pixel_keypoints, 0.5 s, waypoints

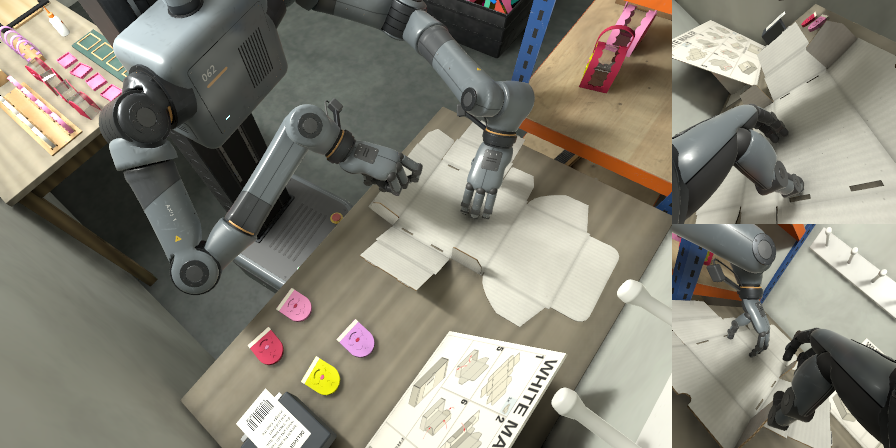R 119 -79 861, 39 51 76, 85 11 -51, 29, tips 17 15 108, 27 78 109, 6 44 74, -13 40 67. L 312 -64 957, 15 47 87, 37 -84 39, 65, tips 17 -6 124, 27 -88 124, 6 -88 125, -16 -88 121. Base. Camera 869, -15 -47 -87

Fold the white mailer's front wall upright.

R539384500534439517584445483t500475514i502525515m500554550r500500500 L643413512639441507632479514t501492500i500500500m500498500r500500500 B500500500
